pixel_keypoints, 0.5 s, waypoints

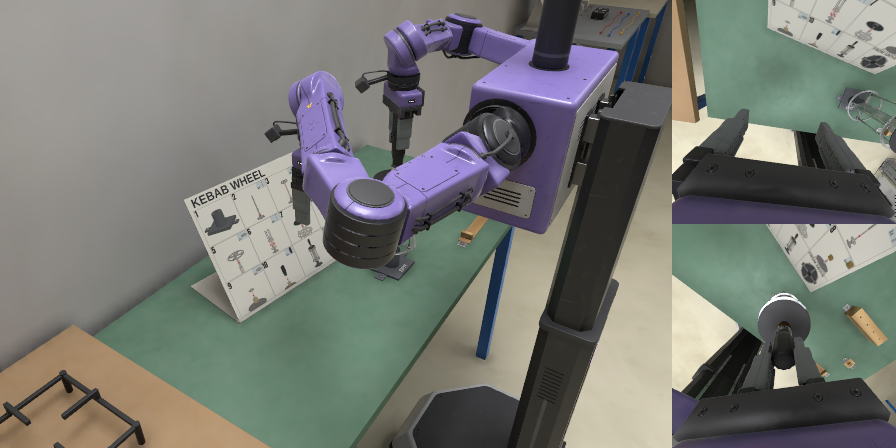R 141 -186 1222, 0 84 54, -32 -51 79, 29. L -32 -36 1039, 1 84 55, 56 -46 69, 94. Base. Camera 865, 0 -84 -55

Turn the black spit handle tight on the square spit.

R565296501558377511564372490 L481384500 B500500500
